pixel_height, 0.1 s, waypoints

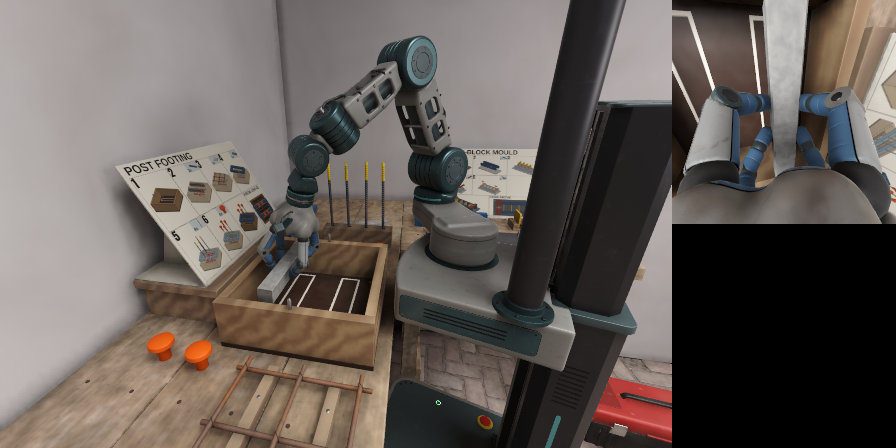R -125 349 625, -26 96 7, -51 -19 84, 48, tips 0 -34 156, 33 0 157, 0 33 157, -34 0 157. Base. Camera 470, -1 37 93, 100 3 0

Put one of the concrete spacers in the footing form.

R289284060499500499485t500521491i465500481m499466482r535500482 B500500500
